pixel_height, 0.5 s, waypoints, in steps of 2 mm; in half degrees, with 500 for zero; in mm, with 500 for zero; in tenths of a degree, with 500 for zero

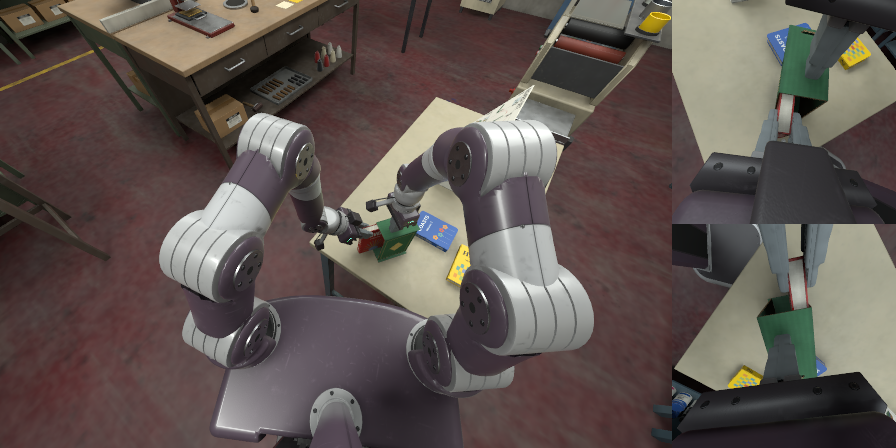R 177 658 378, 1 100 0, -32 0 95, 0. L 92 681 379, 67 71 22, 32 -1 -95, 19. Base. Camera 1627, 0 86 51, 100 0 0

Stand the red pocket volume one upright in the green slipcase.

R393227482500499500500 L369229473500500499481 B500500500
